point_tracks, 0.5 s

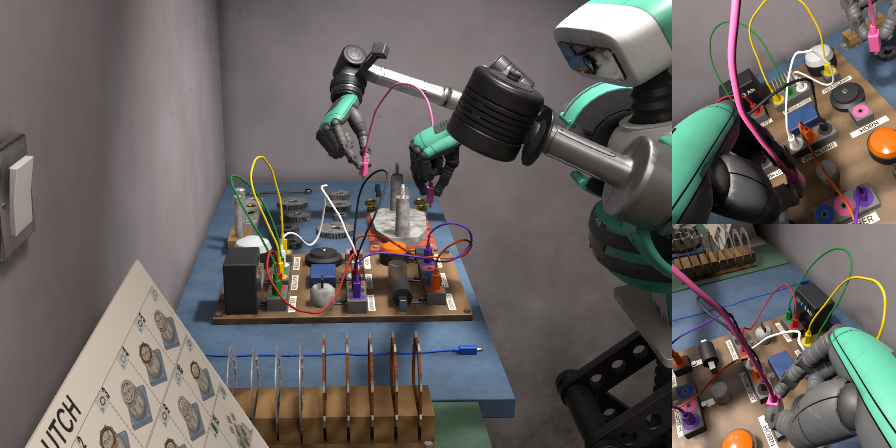R 45 -113 1748, 43 89 -15, -70 22 -68, 1, tips 15 35 124, 16 57 125, 6 45 63, -10 43 56, -22 42 51. L 155 -59 1603, -3 88 47, 100 2 2, 1, tips 15 -35 124, 16 -57 125, 7 -45 63, -10 -42 56, -22 -42 51. Base. Camera 591, -2 -96 -29
0: (331.4, 102.1, 1.766)
1: (364.1, 159.2, 1.755)
2: (356.2, 161.3, 1.740)
3: (0.015, 0.035, 0.124)
4: (0.016, 0.057, 0.125)
5: (0.006, 0.045, 0.063)
6: (-0.010, 0.043, 0.056)
7: (-0.022, 0.042, 0.051)
10: (435.0, 119.5, 1.546)
11: (435.7, 187.4, 1.603)
12: (423.0, 187.1, 1.602)
13: (0.015, -0.035, 0.124)
14: (0.016, -0.057, 0.125)
15: (0.007, -0.045, 0.063)
16: (-0.010, -0.042, 0.056)
17: (-0.022, -0.042, 0.051)
base: (0.000, 0.000, 0.000)

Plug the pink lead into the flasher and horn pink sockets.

0: (326.6, 137.1, 1.819)
1: (365.3, 185.8, 1.789)
2: (357.8, 188.0, 1.776)
3: (0.016, 0.041, 0.122)
4: (0.017, 0.051, 0.123)
6: (-0.010, 0.043, 0.057)
7: (-0.022, 0.042, 0.052)
10: (435.8, 156.2, 1.569)
11: (436.2, 221.8, 1.626)
12: (424.3, 221.5, 1.626)
13: (0.016, -0.046, 0.120)
14: (0.018, -0.045, 0.121)
16: (-0.010, -0.041, 0.057)
17: (-0.021, -0.042, 0.051)
